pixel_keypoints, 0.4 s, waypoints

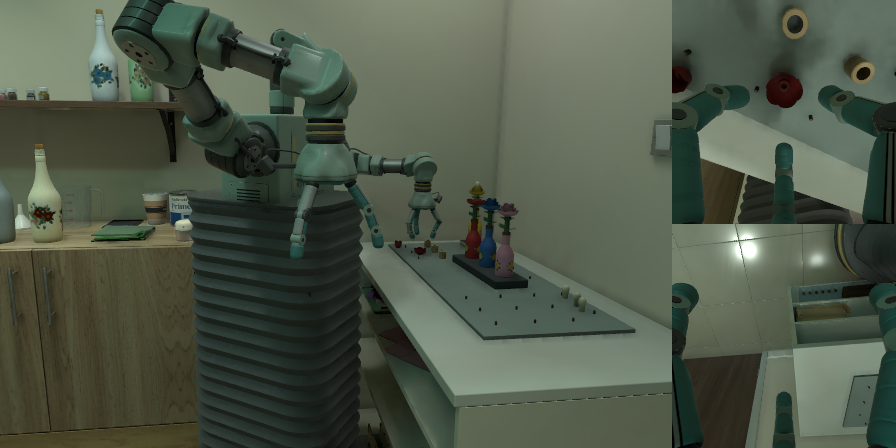R -17 25 791, -1 98 19, 47 -16 87, 142, tips 0 -82 147, 71 41 147, -71 41 147. L 298 33 1796, -1 98 19, 93 8 -35, 65, tips 0 41 147, 35 -20 146, -35 -20 146. Base. Camera 451, 1 -98 -19

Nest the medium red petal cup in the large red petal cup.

R489407500 L585468502596520501569517503t500500500i500500500m500500500 B500500500
